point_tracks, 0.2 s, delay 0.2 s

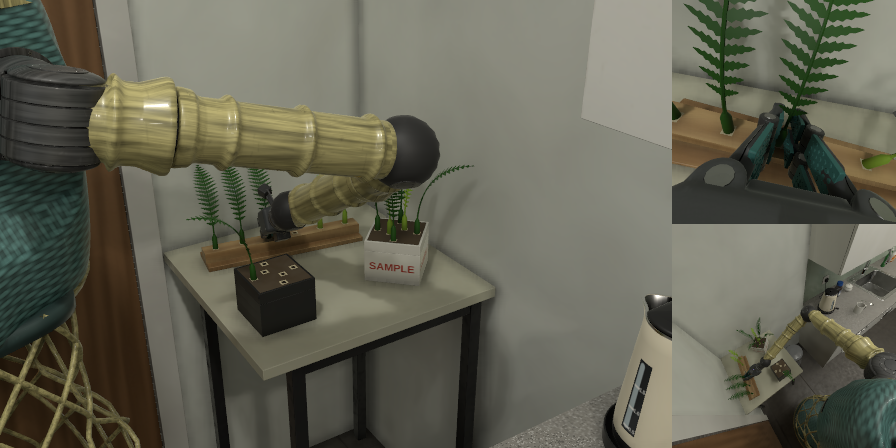R -164 5 1887, -30 14 94, 93 -18 32, 12. Base. Camera 893, -3 -90 -44
0: (278.2, 217.7, 1.773)
1: (260.5, 226.3, 1.882)
2: (273.2, 223.9, 1.892)
base: (0.000, 0.000, 0.000)

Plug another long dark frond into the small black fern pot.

0: (277.5, 209.9, 1.765)
1: (262.1, 218.6, 1.876)
2: (270.2, 217.1, 1.882)
